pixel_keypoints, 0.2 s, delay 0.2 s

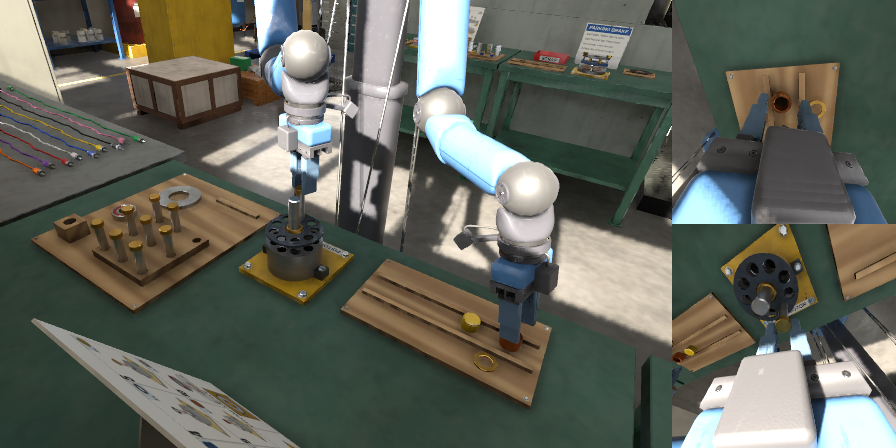R -59 -75 757, -5 83 55, -62 -46 64, 21. L 286 157 638, 12 92 38, -74 34 -58, 44. Base. Camera 516, 5 -83 -55

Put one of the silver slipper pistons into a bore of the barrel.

R468370525471463532464456514 L684546501669663498690631503
